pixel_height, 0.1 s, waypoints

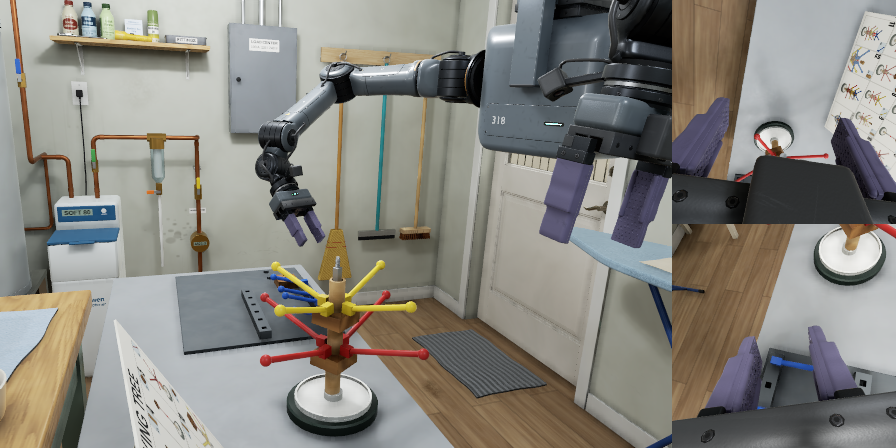R -48 317 1127, 48 68 -55, -75 0 -66, 43. L 256 117 476, -15 99 1, -90 -13 -41, 94. Base. Camera 550, 1 24 97, 100 -4 0

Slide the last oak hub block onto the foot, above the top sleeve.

R308237228501501500531 L593229434501500500500 B500500500
